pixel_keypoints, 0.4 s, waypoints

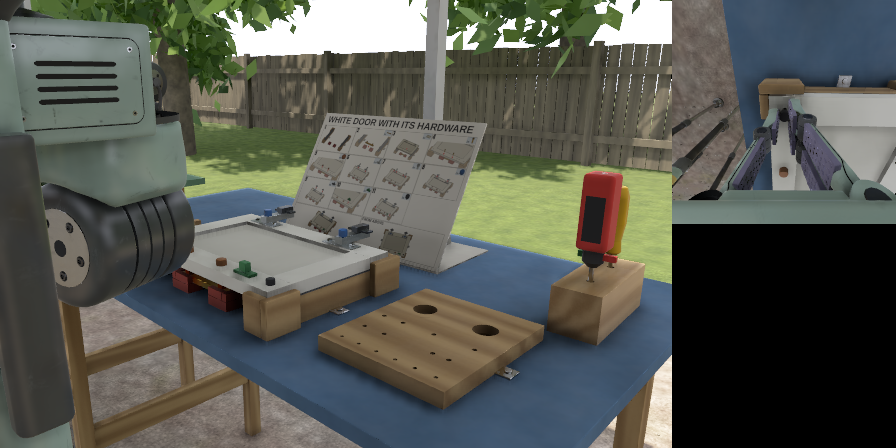R -335 -5 1044, 0 97 25, 70 -18 69, 11. Base. Camera 360, 0 -97 -26

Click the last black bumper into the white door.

R311404502311504506322500499
